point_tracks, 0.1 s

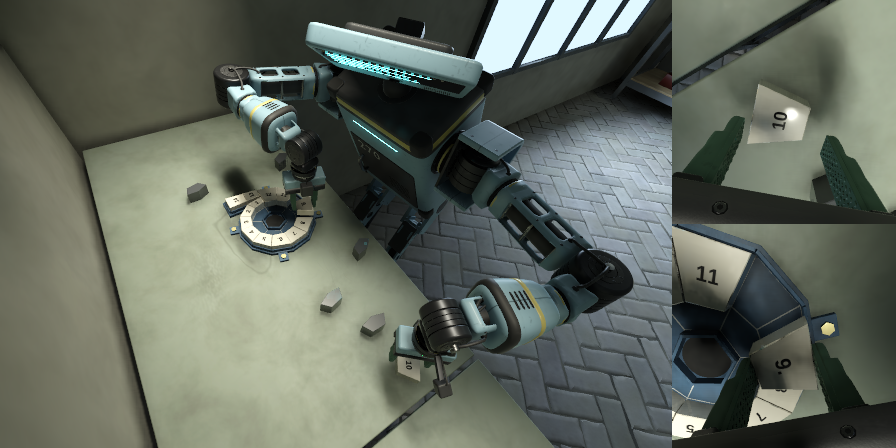R -97 -60 939, -8 63 78, 96 -17 24, 48. L 164 299 695, -10 62 78, -99 -17 1, 69. Base. Camera 768, 8 -62 -78
0: (302.8, 173.0, 0.846)
1: (291.5, 204.8, 0.931)
2: (313.9, 201.2, 0.947)
10: (426.6, 340.1, 0.601)
11: (389.3, 354.2, 0.695)
12: (428.8, 361.1, 0.694)
base: (0.000, 0.000, 0.000)

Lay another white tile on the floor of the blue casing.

0: (302.5, 172.6, 0.844)
1: (292.8, 204.4, 0.930)
2: (312.0, 201.4, 0.944)
10: (428.8, 343.9, 0.601)
11: (391.0, 358.4, 0.694)
12: (430.5, 364.7, 0.694)
